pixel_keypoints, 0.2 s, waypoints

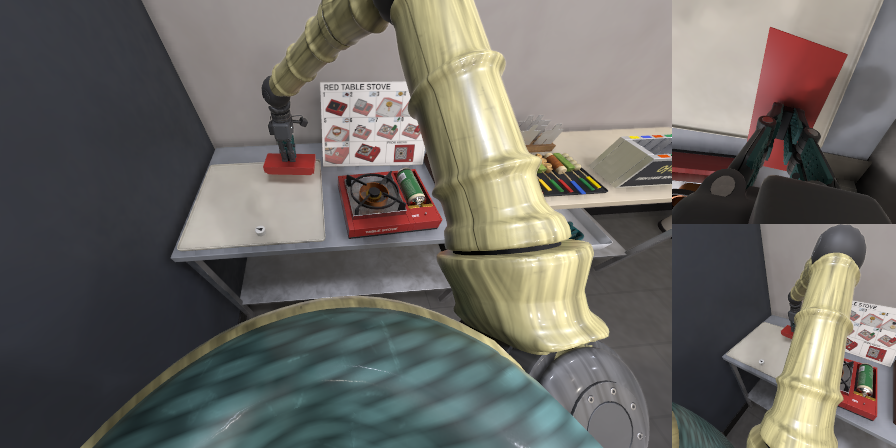R -182 -265 867, -1 60 80, 3 -80 60, 14. Head -17 53. Camera 654, 0 -61 -80

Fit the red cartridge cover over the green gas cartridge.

R458342461462392470463387461
